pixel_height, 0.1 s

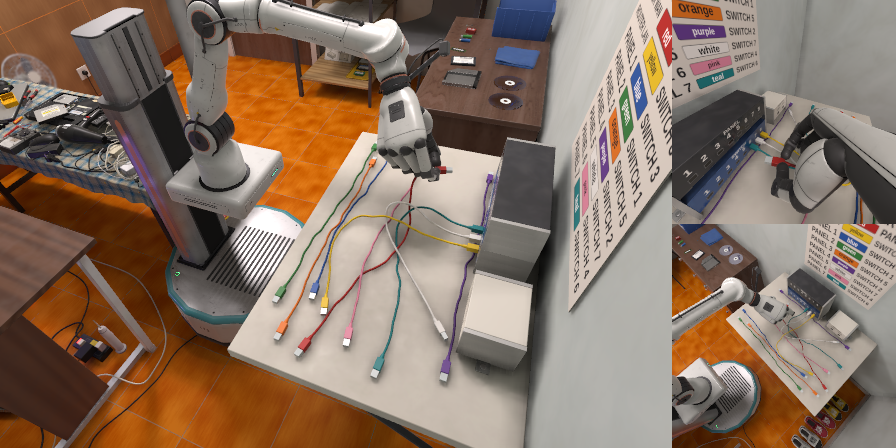R 191 572 680, 48 87 -12, -26 1 -97, 0, tips 25 52 154, 27 81 157, 9 64 89, -14 60 79, -31 60 73. Base. Camera 698, -4 73 68, 100 5 0

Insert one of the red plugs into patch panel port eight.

R432176135500518501500t501513493i502487493m500500500r500500500l501499501 B500500500
